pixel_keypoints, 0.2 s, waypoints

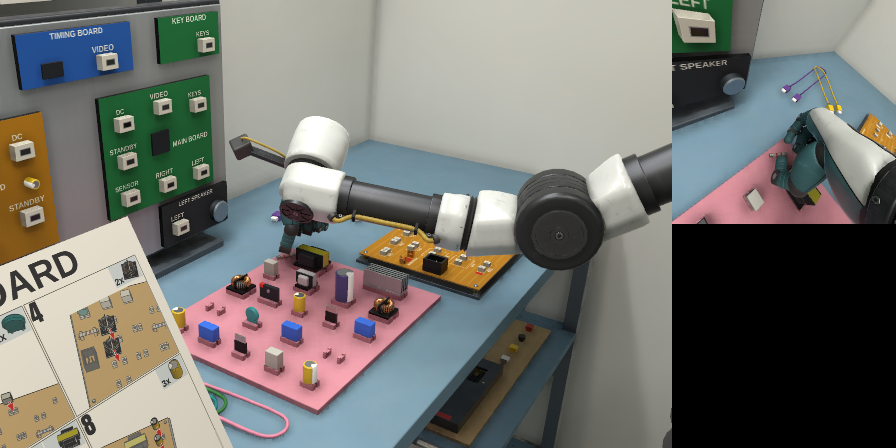R -76 35 1077, -23 89 39, 7 -39 92, 11, tips 17 29 107, 18 65 108, 6 43 74, -10 40 66, -21 39 60. Base. Camera 489, 3 -92 -40

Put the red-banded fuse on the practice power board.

R468431502449542504451531500t500500500i500500500m500500500r500500500l500500500 B500500500
